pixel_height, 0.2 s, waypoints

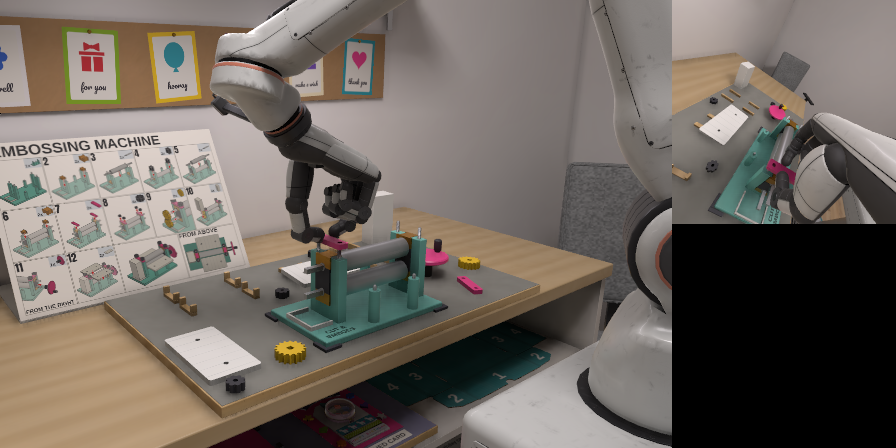R -7 269 868, 1 100 6, 80 -5 60, 3, tips 24 48 155, 26 81 157, 9 64 90, -15 60 80, -31 60 72. Base. Camera 415, 0 27 96, 100 -2 0

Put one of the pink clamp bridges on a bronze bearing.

R328243142500500500497t501507497i501494497m500499500r500500500l501500500 B500500500
